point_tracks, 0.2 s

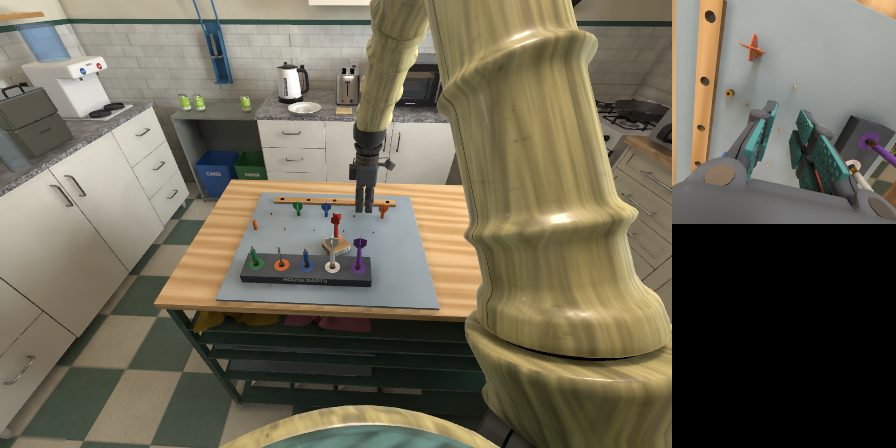R 87 -63 856, 0 77 64, -3 64 -77, 27. Base. Head -23 41. Camera 635, 0 -75 -66
0: (365.4, 168.5, 0.778)
1: (362.3, 198.4, 0.874)
2: (363.1, 207.3, 0.837)
base: (0.000, 0.000, 0.000)
head: (-0.393, 0.716)

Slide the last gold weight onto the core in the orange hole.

0: (365.7, 170.2, 0.833)
1: (364.5, 198.1, 0.928)
2: (361.7, 206.2, 0.893)
